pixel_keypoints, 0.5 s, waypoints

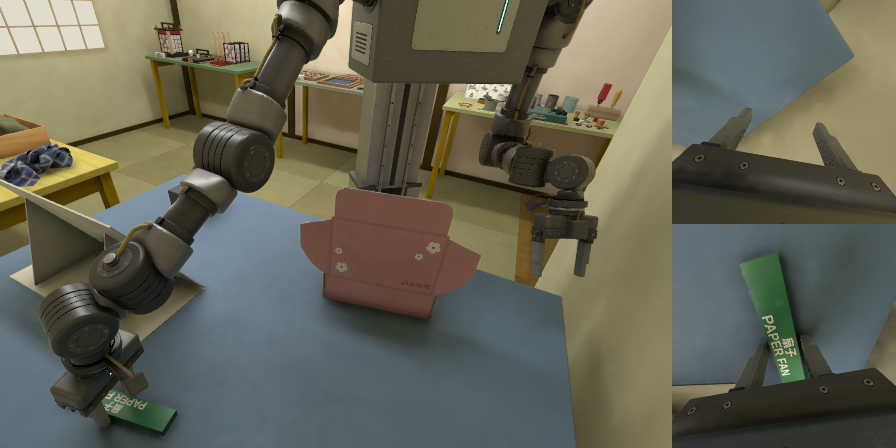R -362 293 553, -14 81 56, -25 52 -82, 46. L 477 100 721, -3 99 15, 100 2 7, 85. Base. Camera 586, 6 -83 -55

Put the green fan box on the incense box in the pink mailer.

R263700500295738496266790504 L727485500 B500500500
